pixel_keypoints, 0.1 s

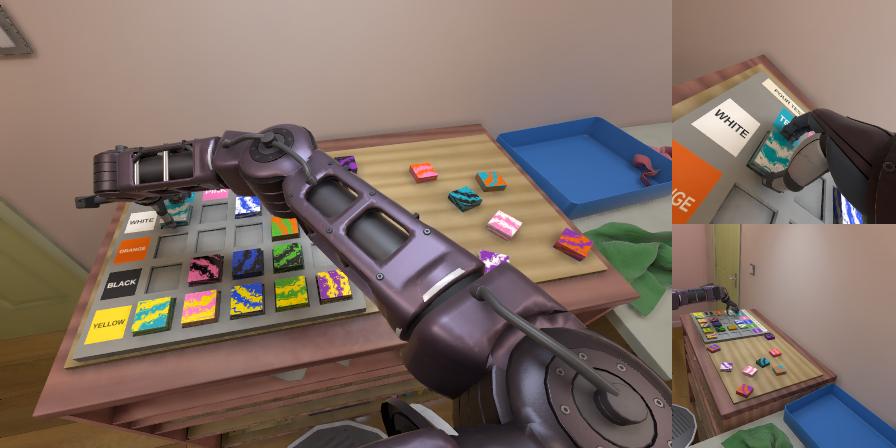R -338 -24 620, 0 65 76, -18 -75 64, 47, tips 13 9 105, 20 68 105, 5 68 105, -8 36 47, -18 35 42. Base. Head -31 50. Camera 1377, 0 -65 -76

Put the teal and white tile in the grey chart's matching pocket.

R313415504338496511342470496t500509499i499495499m500495499r500500500l500500500 B500500500
